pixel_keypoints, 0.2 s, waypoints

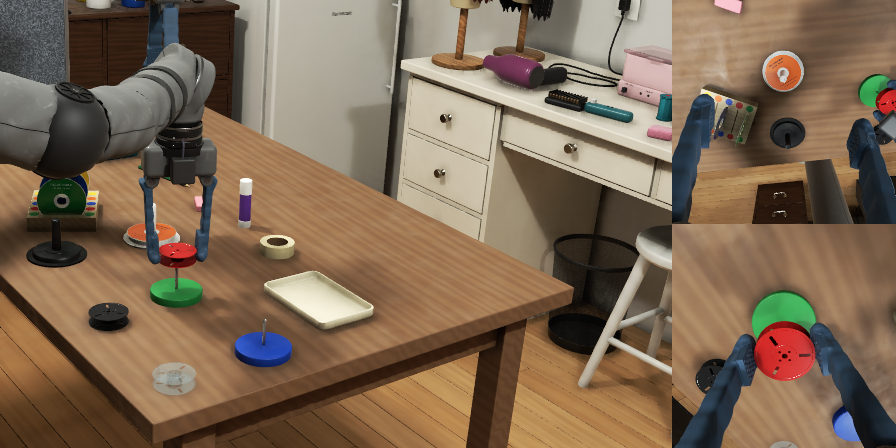R -228 37 1491, -7 93 37, 95 -4 30, 49. L -269 -233 1611, -7 93 37, 35 37 -86, 124. Camera 680, 7 -93 -37

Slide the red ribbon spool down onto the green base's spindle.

R343420502319540502363536501
